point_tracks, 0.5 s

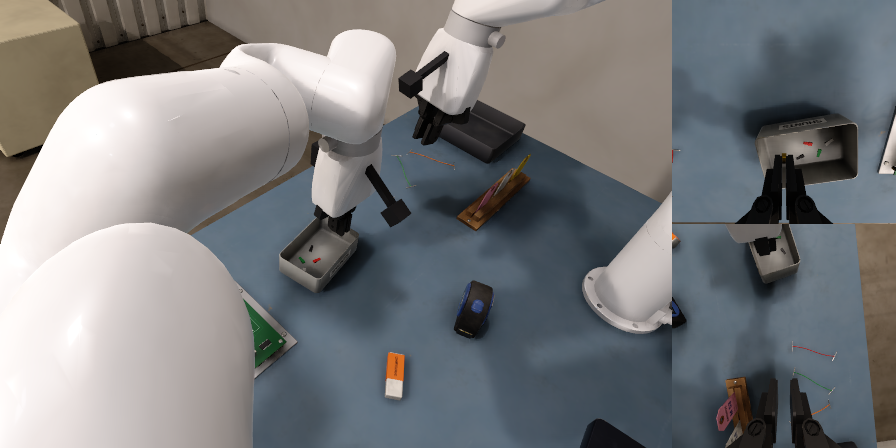R 155 -161 733, -25 75 61, -61 -62 50, 12. L 6 -9 681, -9 68 72, -69 48 -54, 3. Camera 572, 9 -69 -72
0: (458.3, 56.1, 0.659)
1: (434.6, 131.6, 0.725)
2: (420.8, 121.9, 0.741)
10: (347.5, 156.1, 0.595)
11: (333.8, 221.0, 0.675)
12: (344.1, 213.9, 0.688)

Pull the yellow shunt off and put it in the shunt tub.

10: (344.2, 178.4, 0.623)
11: (332.2, 237.8, 0.705)
12: (340.7, 231.6, 0.715)
